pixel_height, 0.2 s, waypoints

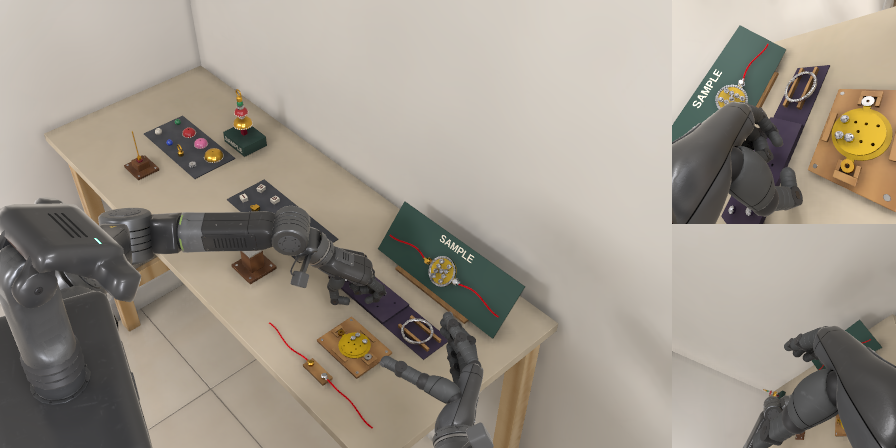R 82 882 706, -63 -17 76, 76 5 64, 96, tips 15 -12 123, 21 106 124, 4 106 125, -13 107 122, -28 104 102. L -5 1198 1060, 8 100 0, -100 8 3, 15, tips 17 -26 106, 17 -69 108, 7 -43 74, -10 -40 66, -21 -39 60. Camera 1228, -3 68 73, 100 4 0

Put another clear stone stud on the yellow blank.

R419342346500500500500 L356288026499516499499t500500501i500501500m500500500r500500499l500500499
